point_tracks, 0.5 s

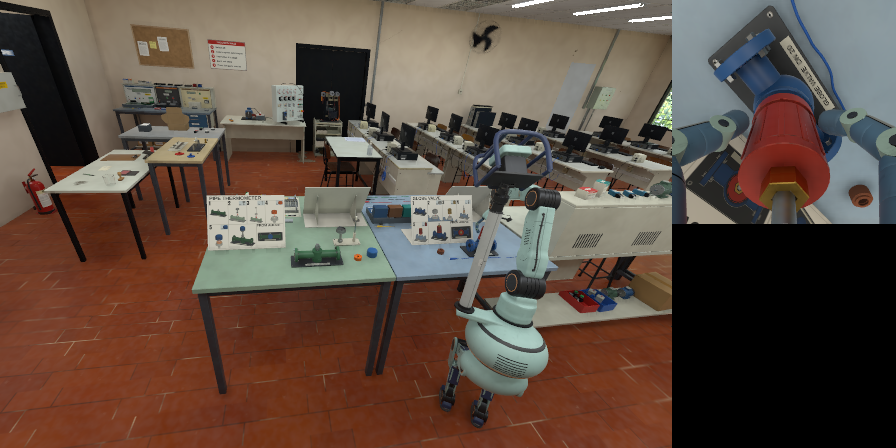R 885 52 1724, -7 87 49, -83 22 -51, 61, tips 0 -39 146, 34 19 146, -33 20 146. Base. Camera 1823, 7 -87 -49
0: (491.5, 213.8, 1.666)
1: (488.6, 230.2, 1.745)
2: (480.8, 233.4, 1.703)
3: (0.000, -0.039, 0.146)
4: (0.034, 0.019, 0.146)
5: (-0.033, 0.020, 0.146)
base: (0.000, 0.000, 0.000)

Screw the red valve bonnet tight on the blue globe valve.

0: (491.4, 213.7, 1.666)
1: (483.6, 228.4, 1.759)
2: (485.9, 235.0, 1.689)
4: (0.033, 0.019, 0.146)
5: (-0.034, 0.020, 0.146)
